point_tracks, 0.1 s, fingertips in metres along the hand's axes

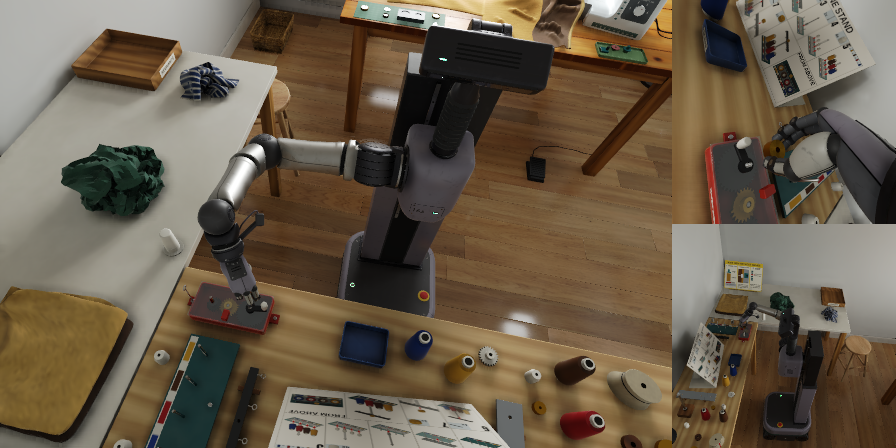R -192 153 876, -6 55 84, 43 77 -47, 17, tips 13 24 105, 20 54 106, 5 53 105, -8 36 47. Base. Camera 1728, 6 -55 -83
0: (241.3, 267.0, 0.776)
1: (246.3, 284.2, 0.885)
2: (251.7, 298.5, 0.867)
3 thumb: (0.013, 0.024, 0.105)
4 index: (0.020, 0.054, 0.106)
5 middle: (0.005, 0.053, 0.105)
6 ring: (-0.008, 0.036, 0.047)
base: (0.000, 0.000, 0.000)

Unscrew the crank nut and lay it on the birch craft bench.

0: (260.2, 269.4, 0.799)
1: (264.9, 288.3, 0.905)
2: (267.2, 297.0, 0.894)
3 thumb: (0.014, 0.035, 0.102)
4 index: (0.019, 0.045, 0.103)
5 middle: (0.005, 0.050, 0.104)
